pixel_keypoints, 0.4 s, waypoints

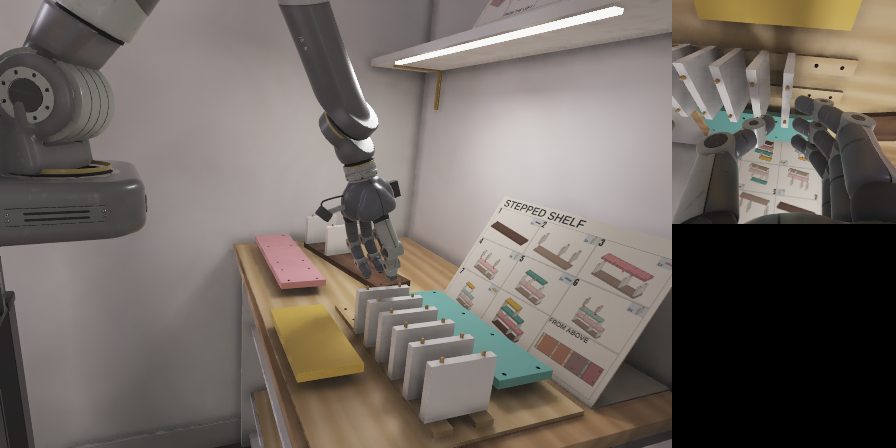R 93 79 779, 26 93 27, -34 -17 92, 22, tips 0 -24 176, 30 22 178, 0 22 178, -30 22 178. Base. Camera 419, 6 -97 -25

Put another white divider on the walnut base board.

R530507517551598512540586518t500500500i500500500m500500500r500501500 B500500500
